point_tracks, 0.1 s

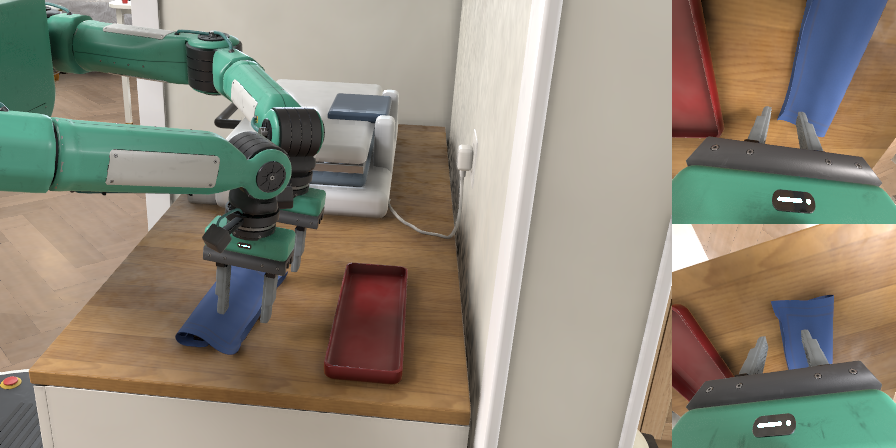R -125 115 1002, -12 90 41, -97 -19 13, 50. L -86 56 1142, -12 90 41, -97 -18 13, 38. Base. Camera 552, 3 -92 -40
0: (249.9, 227.8, 0.953)
1: (268.4, 312.1, 0.998)
2: (219.2, 301.6, 1.007)
10: (286.5, 187.8, 1.092)
11: (261.8, 255.3, 1.145)
12: (297.6, 262.3, 1.138)
base: (0.000, 0.000, 0.000)

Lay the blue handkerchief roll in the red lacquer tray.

0: (238.9, 208.4, 0.970)
1: (260.6, 292.0, 1.013)
2: (212.4, 283.3, 1.024)
10: (277.0, 164.8, 1.113)
11: (255.9, 233.3, 1.166)
12: (291.1, 238.8, 1.157)
